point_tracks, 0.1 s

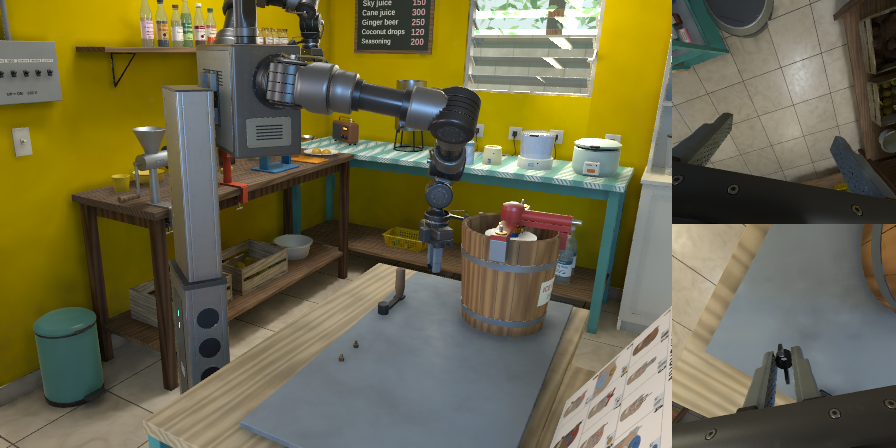R 270 116 1527, -1 95 30, 30 29 -91, 18. L -95 -532 2076, -1 95 30, -45 -27 85, 110. Base. Camera 640, 1 -95 -30
0: (435.7, 223.7, 1.490)
1: (430.0, 262.8, 1.544)
2: (436.2, 267.7, 1.510)
10: (309.7, 47.2, 2.040)
11: (302.8, 79.9, 2.131)
12: (317.0, 81.8, 2.021)
base: (0.000, 0.000, 0.000)

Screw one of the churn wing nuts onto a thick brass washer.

0: (442.2, 205.6, 1.463)
1: (437.4, 247.1, 1.509)
2: (440.9, 249.6, 1.491)
10: (309.6, 47.1, 2.040)
11: (302.7, 79.8, 2.131)
12: (316.9, 81.7, 2.020)
